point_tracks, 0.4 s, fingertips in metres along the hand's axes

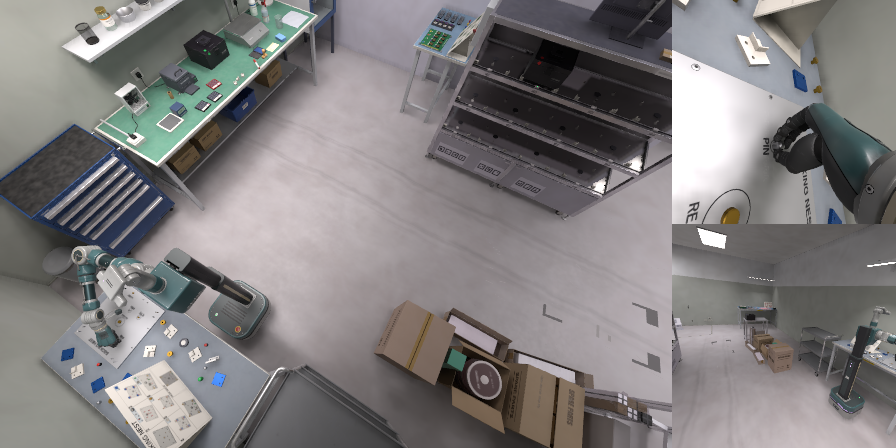R -1242 658 1561, -21 51 83, 50 79 -36, 7, tips 15 33 124, 25 56 126, 5 53 125, -10 43 56, -22 42 51. Base. Camera 2585, 1 -42 -91
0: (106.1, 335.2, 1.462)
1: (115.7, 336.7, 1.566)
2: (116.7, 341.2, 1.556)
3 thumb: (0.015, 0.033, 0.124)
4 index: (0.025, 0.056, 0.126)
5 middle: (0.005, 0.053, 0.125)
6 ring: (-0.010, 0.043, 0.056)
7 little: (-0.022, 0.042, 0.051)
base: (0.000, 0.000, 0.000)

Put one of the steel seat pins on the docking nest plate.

0: (106.2, 335.1, 1.462)
1: (115.7, 336.2, 1.567)
2: (116.9, 341.5, 1.556)
3 thumb: (0.015, 0.030, 0.124)
4 index: (0.024, 0.059, 0.127)
5 middle: (0.005, 0.056, 0.126)
7 little: (-0.021, 0.042, 0.051)
